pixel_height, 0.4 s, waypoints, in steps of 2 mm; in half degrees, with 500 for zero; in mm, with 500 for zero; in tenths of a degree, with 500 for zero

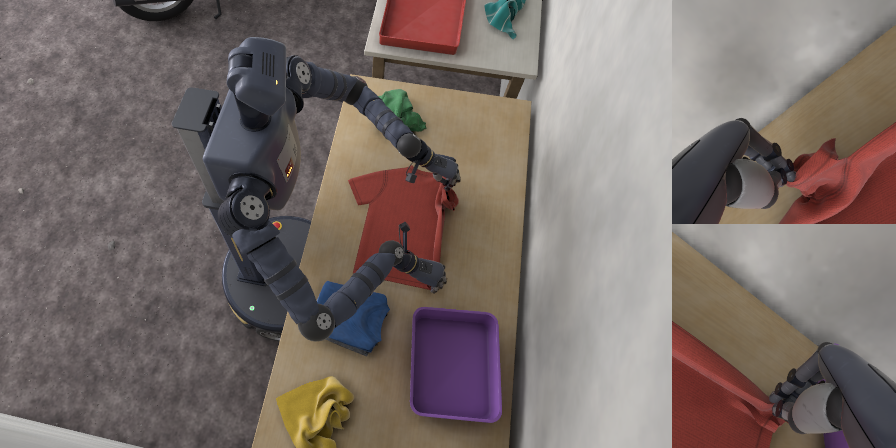R 268 1557 589, 21 98 -5, 95 -22 -22, 0, tips 13 42 124, 22 51 126, 4 52 126, -12 47 122, -28 49 110. L 330 1513 897, 21 98 -5, -95 22 22, 0, tips 14 -58 116, 22 -45 123, 4 -52 124, -12 -47 122, -28 -49 110. Base. Camera 2382, -2 89 45, 100 2 0

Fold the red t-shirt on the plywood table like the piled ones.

R427278409497500485501t506536481i497477489m501488494r500501500l500500500 L433186425497500485500t505487492i498512494m501507496r500500500l500499500 B500500500
